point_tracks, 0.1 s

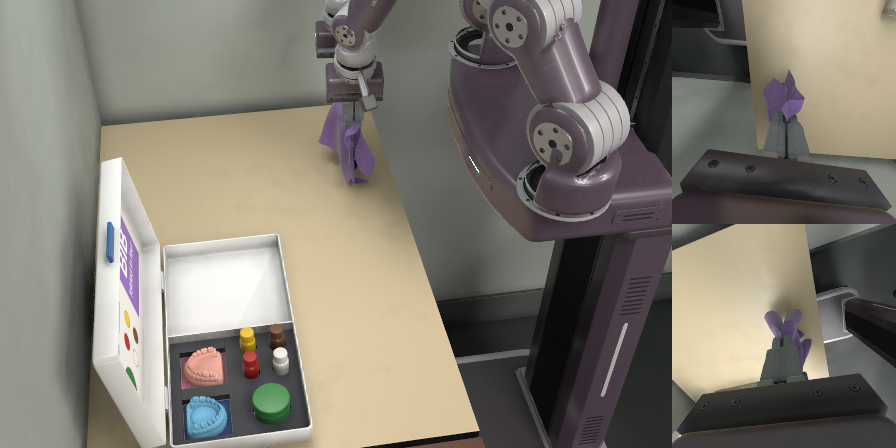R 12 -253 1634, -1 74 67, 100 -4 5, 2. L 30 -181 1586, -1 61 80, -100 4 -4, 6. Base. Camera 1088, 0 -74 -67
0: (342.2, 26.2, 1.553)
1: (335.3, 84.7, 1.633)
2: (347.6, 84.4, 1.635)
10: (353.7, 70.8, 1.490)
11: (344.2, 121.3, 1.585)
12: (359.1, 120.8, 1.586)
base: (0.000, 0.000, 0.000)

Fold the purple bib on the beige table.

0: (332.1, 44.6, 1.574)
1: (326.1, 101.4, 1.654)
2: (336.9, 101.1, 1.655)
10: (343.0, 88.4, 1.509)
11: (335.8, 136.9, 1.604)
12: (347.2, 136.6, 1.605)
